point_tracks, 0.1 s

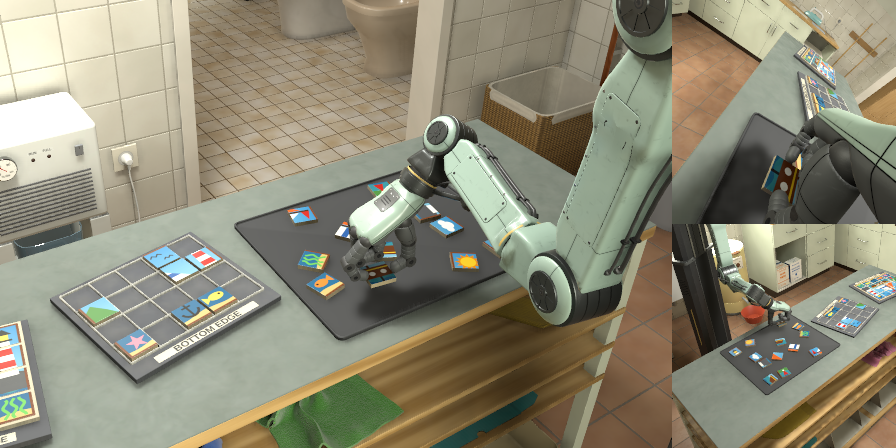R 72 88 1372, -3 82 57, -92 20 -34, 25, tips 22 26 129, 23 86 131, 8 52 82, -13 48 73. Base. Camera 891, 4 -82 -57
0: (381.9, 216.5, 1.304)
1: (388.7, 271.2, 1.380)
2: (365.4, 277.0, 1.365)
3: (0.022, 0.026, 0.129)
4: (0.023, 0.086, 0.131)
5: (0.008, 0.052, 0.082)
6: (-0.013, 0.048, 0.073)
base: (0.000, 0.000, 0.000)

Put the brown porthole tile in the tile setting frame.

0: (353.0, 215.1, 1.294)
1: (357.2, 271.1, 1.368)
2: (341.5, 275.6, 1.357)
3: (0.023, 0.034, 0.127)
4: (0.024, 0.077, 0.128)
5: (0.008, 0.052, 0.079)
6: (-0.013, 0.050, 0.070)
